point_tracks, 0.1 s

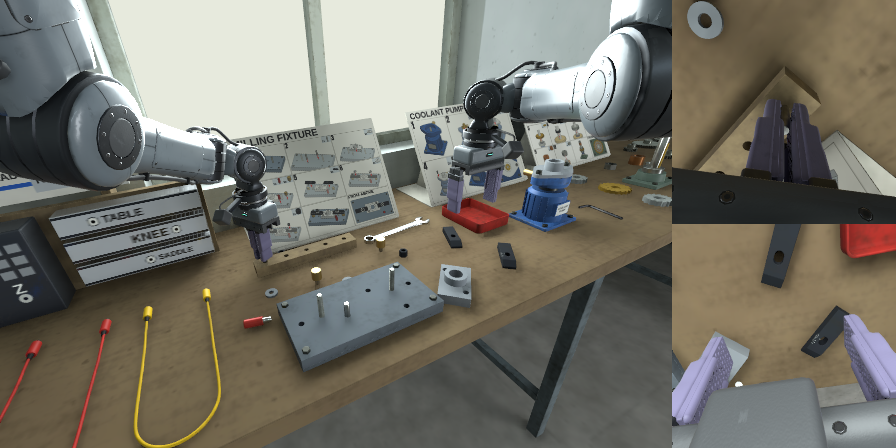R 299 -51 683, 7 89 46, 91 -25 34, 94. L -164 66 703, 7 89 45, -82 -21 54, 9. Base. Camera 414, -7 -89 -46
0: (479.1, 144.9, 0.629)
1: (451.3, 205.8, 0.664)
2: (490.6, 194.0, 0.703)
10: (251.6, 203.4, 0.648)
11: (257.7, 250.6, 0.711)
12: (266.5, 253.9, 0.695)
base: (0.000, 0.000, 0.000)

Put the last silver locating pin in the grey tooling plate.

0: (479.1, 144.9, 0.628)
1: (451.3, 205.8, 0.664)
2: (490.7, 194.0, 0.703)
10: (252.9, 191.6, 0.631)
11: (260.3, 241.5, 0.691)
12: (266.7, 243.6, 0.680)
